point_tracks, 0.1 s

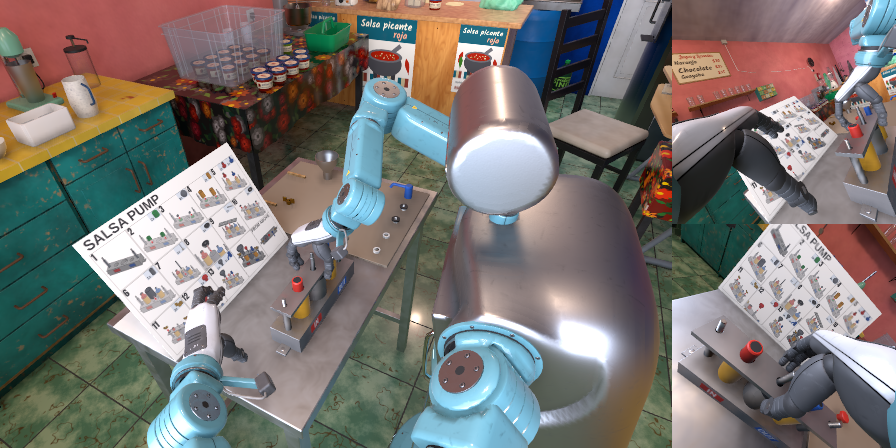R -51 94 851, 4 78 63, -89 -26 38, 57, tips 15 10 125, 22 82 125, 4 82 126. L -180 169 676, 11 19 98, 42 88 -22, 96, tips 15 12 123, 21 -106 124, 4 -106 125. Base. Camera 730, -3 -77 -63
0: (306.5, 223.3, 0.776)
1: (327.0, 272.7, 0.837)
2: (295.8, 261.7, 0.866)
3: (0.015, 0.010, 0.125)
4: (0.022, 0.082, 0.125)
5: (0.004, 0.082, 0.126)
10: (196.5, 328.2, 0.559)
11: (240.9, 355.9, 0.664)
12: (216.0, 291.6, 0.689)
13: (0.015, 0.012, 0.123)
14: (0.021, -0.106, 0.124)
15: (0.004, -0.106, 0.125)
base: (0.000, 0.000, 0.000)

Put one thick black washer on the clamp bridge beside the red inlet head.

0: (306.3, 221.3, 0.773)
1: (326.8, 271.0, 0.834)
2: (295.6, 260.1, 0.862)
3: (0.015, 0.011, 0.125)
4: (0.021, 0.082, 0.125)
